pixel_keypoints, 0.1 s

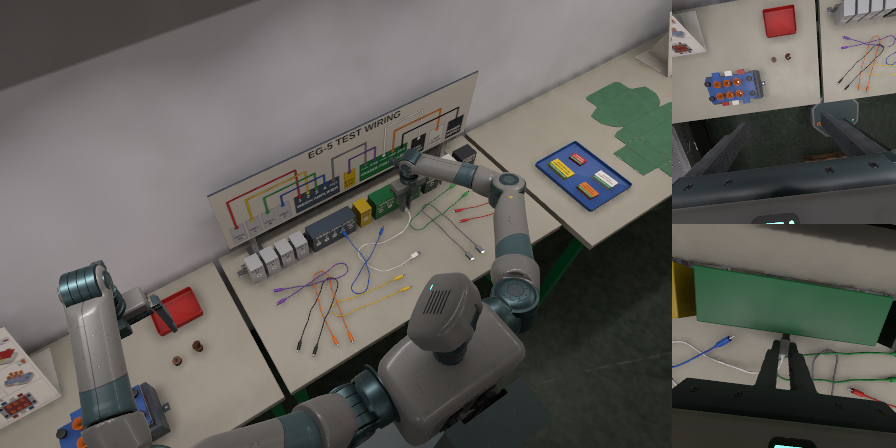R 269 -67 1816, 4 57 82, 85 -45 27, 16. L -426 260 1024, 4 57 82, 85 -45 28, 128. Base. Camera 1513, -4 -57 -82

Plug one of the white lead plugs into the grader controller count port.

R570444500566474501569471499 L284641500339649500274701500 B500500500
